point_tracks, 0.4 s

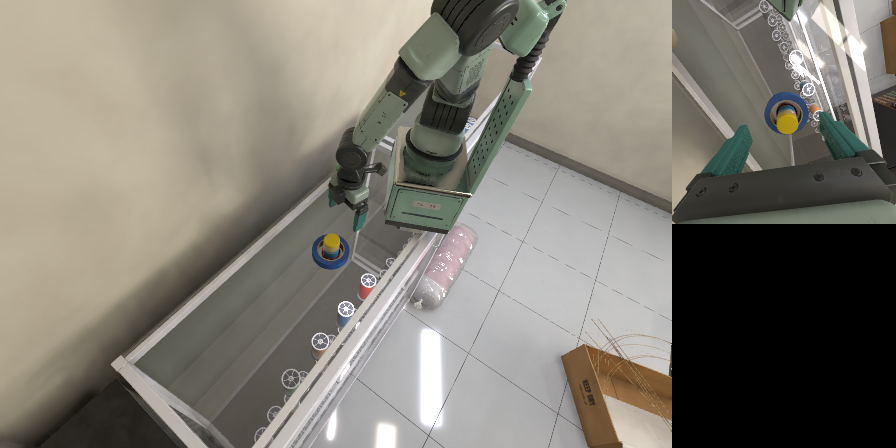R 26 -28 927, -7 62 78, 62 64 -45, 94. Camera 870, 7 -62 -78
0: (348.9, 181.3, 0.833)
1: (331.8, 200.0, 0.953)
2: (358.2, 226.4, 0.901)

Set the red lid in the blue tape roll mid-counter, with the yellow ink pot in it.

done
